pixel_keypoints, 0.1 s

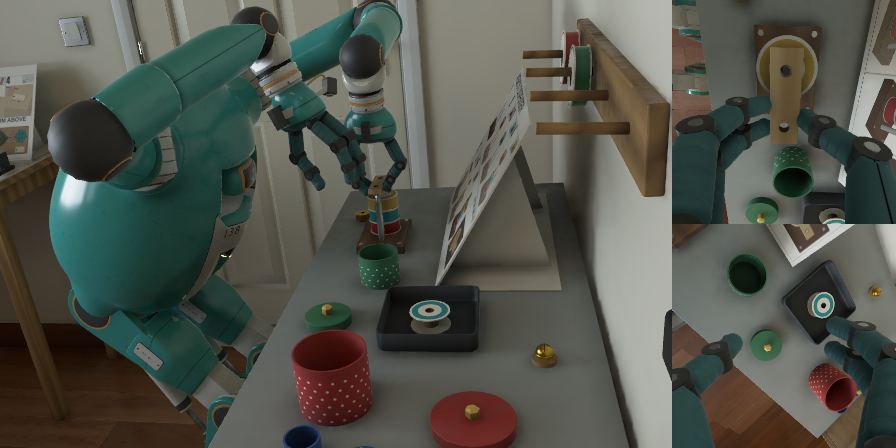R -2 -72 1013, 48 84 24, 59 -11 -80, 71, tips 0 -45 145, 12 44 147, -12 43 147. L 73 -72 1222, 13 86 49, 97 0 -26, 18, tips 0 18 145, 12 -17 146, -12 -17 146. Base. Camera 1287, -12 -92 -38

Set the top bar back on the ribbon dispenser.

R458321500480434502517418498t500500500i500500500m500500500 L532350501546441503533442499t500482493i500515495m500517493 B500500500
